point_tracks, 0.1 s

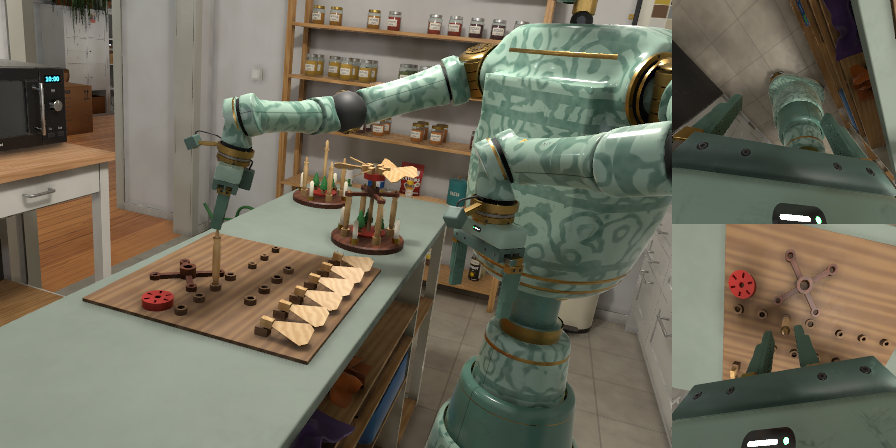R -231 -8 1094, -29 91 28, -7 -32 95, 29. L 221 107 870, -9 95 31, -40 -31 86, 110. Base. Camera 504, 10 -95 -30
0: (231.8, 160.8, 1.060)
1: (215.3, 222.8, 1.071)
2: (218.5, 215.0, 1.117)
10: (490.6, 218.1, 0.833)
11: (453.2, 275.0, 0.926)
12: (504.8, 310.3, 0.814)
base: (0.000, 0.000, 0.000)

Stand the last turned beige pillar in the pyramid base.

0: (232.3, 161.8, 1.061)
1: (215.5, 223.6, 1.072)
2: (218.6, 215.9, 1.118)
10: (490.7, 218.1, 0.833)
11: (453.3, 275.0, 0.926)
12: (504.9, 310.3, 0.814)
